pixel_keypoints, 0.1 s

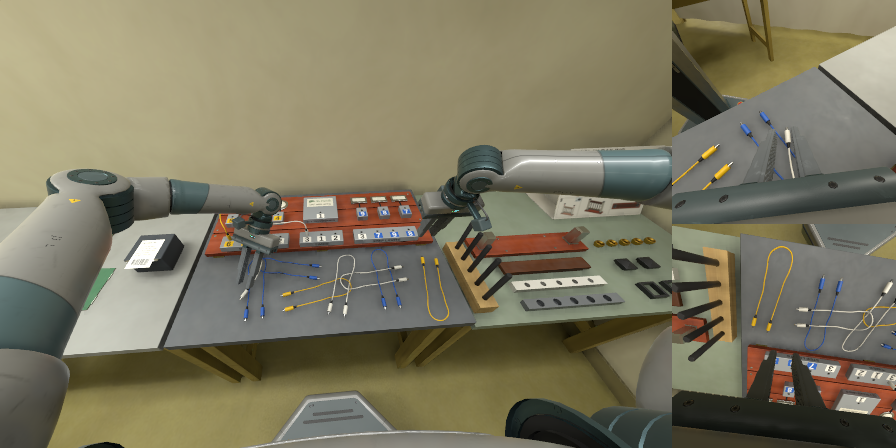R 264 21 649, -2 48 88, -100 6 -5, 26. L -280 177 689, -30 94 15, -92 -33 21, 26. Base. Camera 685, 0 -69 -73

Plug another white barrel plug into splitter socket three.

R608477500 L415535522400586509412593505 B500500500
